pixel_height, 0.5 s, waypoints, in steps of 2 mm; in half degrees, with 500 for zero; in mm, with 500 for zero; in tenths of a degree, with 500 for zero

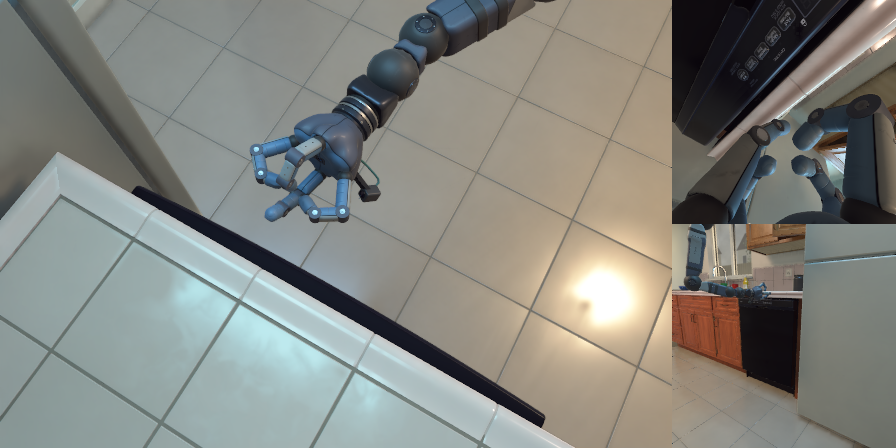R -83 659 266, -61 0 -79, 0 -100 0, 7, tips 0 0 147, 23 0 108, 0 23 108, -23 0 108. Base. Camera 1562, -1 94 35, 100 1 0

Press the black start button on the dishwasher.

R278223427501500500499t500500499i500500500m500500501r500500501 B500501500
